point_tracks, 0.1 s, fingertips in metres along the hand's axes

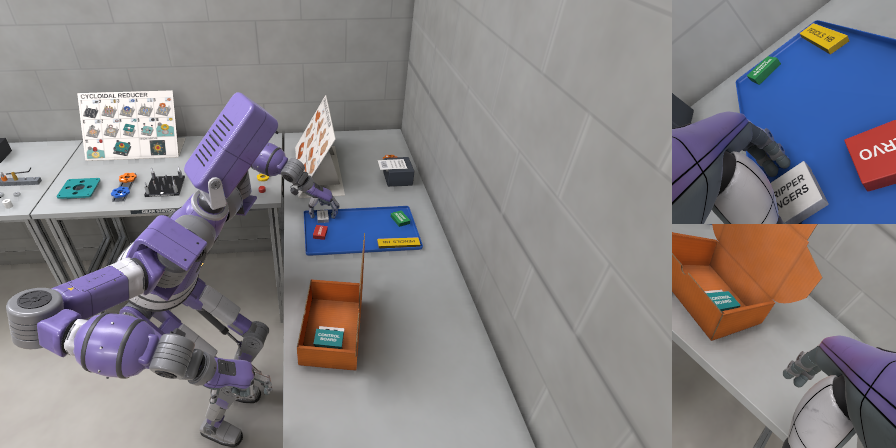R -216 380 1030, 0 78 62, 97 -16 20, 96, tips 15 -12 123, 24 106 124, 6 106 126, -10 40 66. L -51 -35 1768, 0 79 62, -100 5 -7, 63, tips 15 -8 125, 23 -87 126, 6 -86 125, -10 -40 66. Base. Camera 1093, 0 -78 -62
0: (231.6, 360.0, 0.956)
1: (212.7, 397.9, 1.018)
2: (264.6, 385.7, 1.042)
3 thumb: (0.015, -0.012, 0.123)
4 index: (0.024, 0.106, 0.124)
5 middle: (0.006, 0.106, 0.126)
6 ring: (-0.010, 0.040, 0.066)
10: (321.4, 188.0, 1.694)
11: (311.1, 214.4, 1.765)
12: (332.6, 213.4, 1.770)
13 thumb: (0.015, -0.008, 0.125)
14 index: (0.023, -0.087, 0.126)
15 middle: (0.006, -0.086, 0.125)
16 ring: (-0.010, -0.040, 0.066)
base: (0.000, 0.000, 0.000)

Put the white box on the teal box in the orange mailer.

4 index: (0.024, 0.105, 0.124)
5 middle: (0.006, 0.106, 0.125)
6 ring: (-0.010, 0.040, 0.067)
10: (321.4, 188.1, 1.694)
11: (311.9, 214.4, 1.765)
12: (331.7, 213.5, 1.771)
13 thumb: (0.015, -0.011, 0.125)
14 index: (0.023, -0.083, 0.126)
15 middle: (0.006, -0.081, 0.125)
